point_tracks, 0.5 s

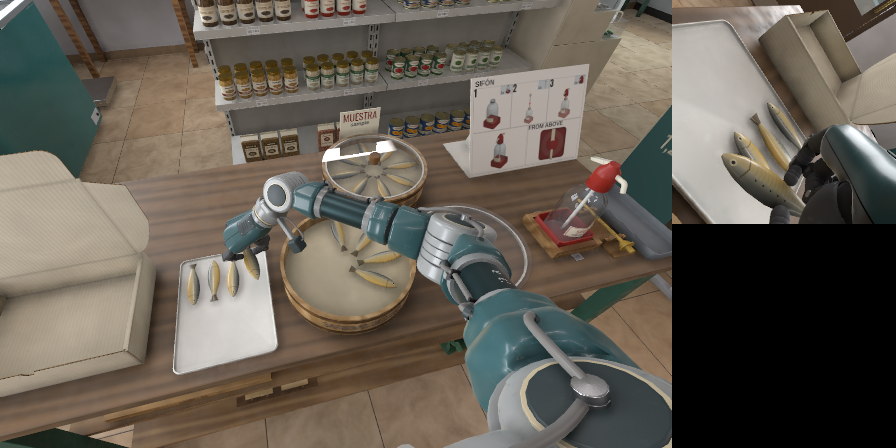R -205 72 763, -12 46 88, -90 32 -29, 10, tips 17 29 106, 18 64 108, 6 44 64, -10 42 57, -22 41 52. Base. Camera 1497, 0 -65 -76
0: (240.6, 231.5, 0.658)
1: (253.7, 251.7, 0.767)
2: (241.2, 256.1, 0.759)
3: (0.017, 0.029, 0.106)
4: (0.018, 0.064, 0.108)
5: (0.006, 0.044, 0.064)
6: (-0.010, 0.042, 0.057)
7: (-0.022, 0.041, 0.052)
base: (0.000, 0.000, 0.000)

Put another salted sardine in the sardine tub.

0: (250.7, 235.6, 0.604)
1: (256.1, 239.8, 0.722)
2: (247.2, 242.6, 0.717)
3: (0.017, 0.034, 0.104)
4: (0.019, 0.058, 0.105)
5: (0.006, 0.045, 0.063)
6: (-0.011, 0.043, 0.056)
